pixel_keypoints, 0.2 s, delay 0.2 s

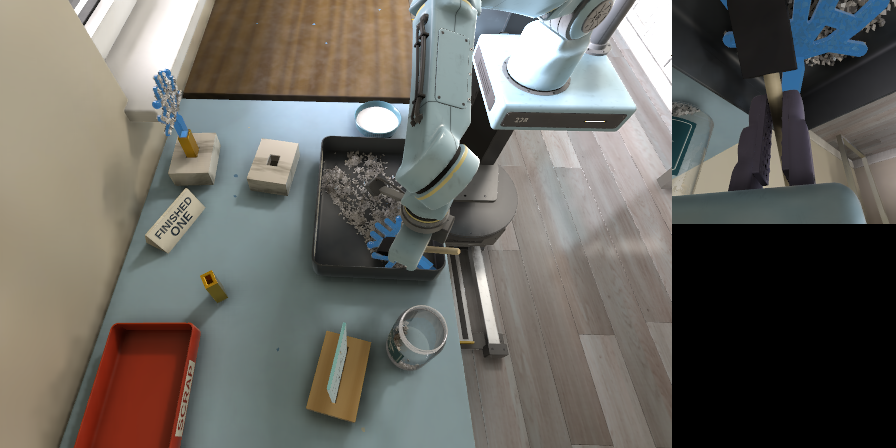R 135 35 615, 6 54 84, 49 -75 45, 9. Base. Camera 614, 1 -51 -86

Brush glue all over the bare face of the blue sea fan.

R593471504582540505586526499
